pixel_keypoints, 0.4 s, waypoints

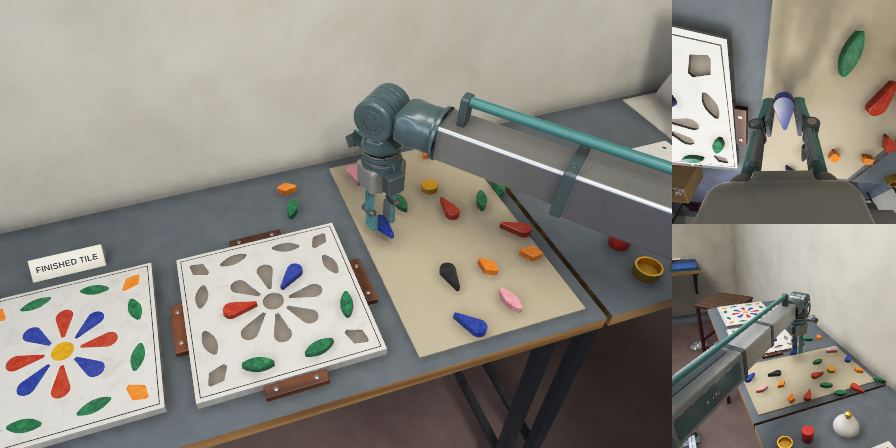R 82 -12 1040, 4 71 70, 86 -38 34, 26. Base. Camera 780, -4 -71 -70

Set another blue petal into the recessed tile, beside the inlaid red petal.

R459449444458536447472518451
